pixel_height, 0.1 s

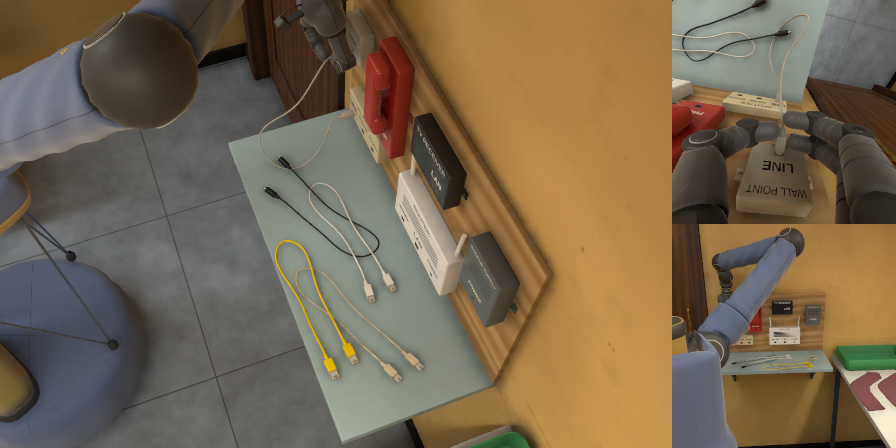R -5 998 989, 15 98 9, -47 -1 88, 5, tips 0 -16 159, 15 8 161, -15 15 160. Base. Camera 1238, 0 85 53, 100 0 0

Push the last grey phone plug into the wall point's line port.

R335055240500500500499t500501499i500499499m500499499 B500500500
